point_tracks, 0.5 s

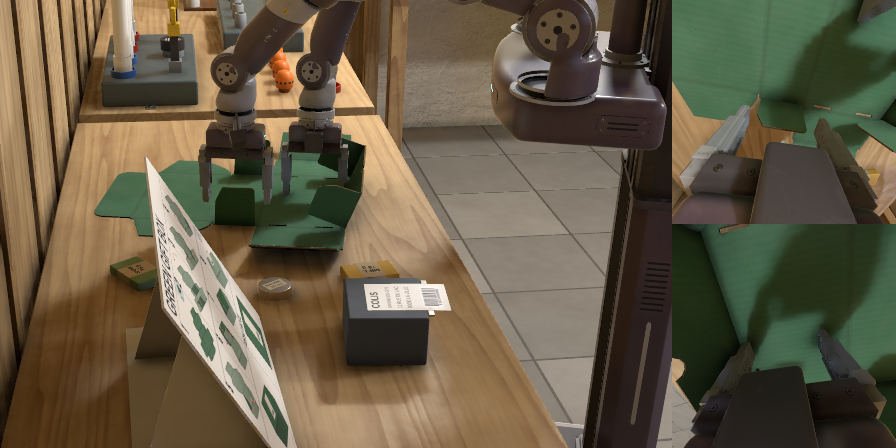R -41 -65 1945, -3 96 28, -100 -4 4, 92. L -170 -52 1797, -2 91 41, 100 4 -4, 94. Base. Camera 1568, 2 -91 -42
0: (314.6, 124.5, 1.911)
1: (343.1, 189.1, 1.943)
2: (283.3, 186.8, 1.947)
10: (234.8, 127.0, 1.747)
11: (269.1, 194.2, 1.795)
12: (203.3, 191.7, 1.799)
base: (0.000, 0.000, 0.000)

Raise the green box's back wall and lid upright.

0: (314.5, 130.1, 1.916)
1: (343.4, 194.3, 1.947)
2: (283.6, 192.5, 1.950)
10: (233.8, 128.1, 1.747)
11: (268.2, 195.3, 1.795)
12: (202.4, 192.8, 1.799)
